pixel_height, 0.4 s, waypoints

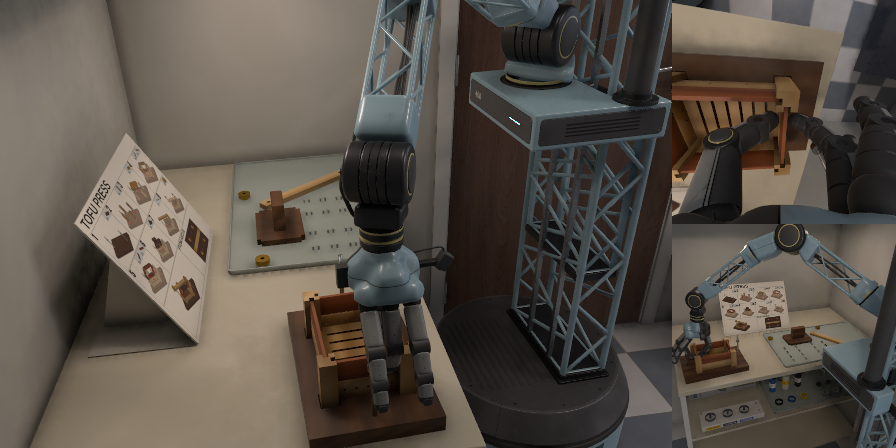R 45 585 677, 1 99 -10, 18 -10 -98, 13, tips 0 -19 175, 30 98 175, 0 17 178, -30 98 174. Camera 687, -2 48 88, 100 4 0

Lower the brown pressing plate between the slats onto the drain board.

R384325137500492500525t500486500i500524484m500514500r500523486
